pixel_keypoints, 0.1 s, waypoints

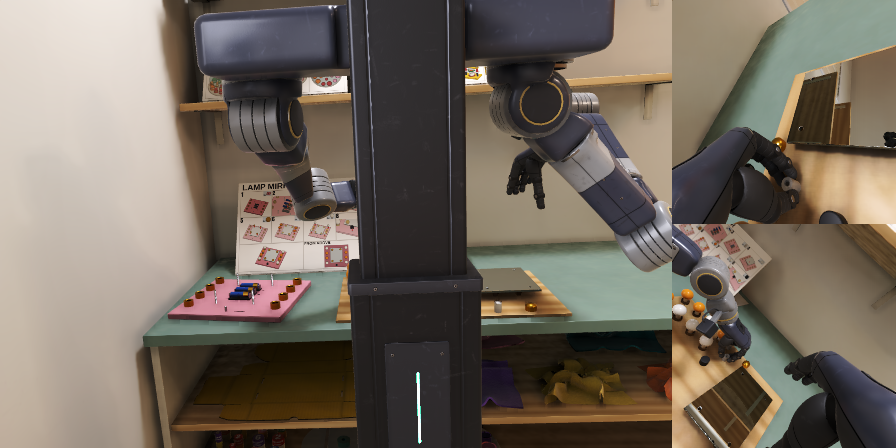R 432 -63 1189, 3 94 34, -22 -32 92, 96, tips 15 -12 123, 21 106 124, 4 106 125, -13 107 122, -28 104 102. L 299 130 1402, 6 98 20, -81 16 -57, 9, tips 15 -34 125, 24 -58 126, 7 -57 126, -10 -40 66, -21 -39 60. Base. Camera 460, -6 -98 -20

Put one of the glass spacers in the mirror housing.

R692380501701468500674448500 L606484495605551497609550494t502484494i498506497m499507496r500500495l501499495 B500499500
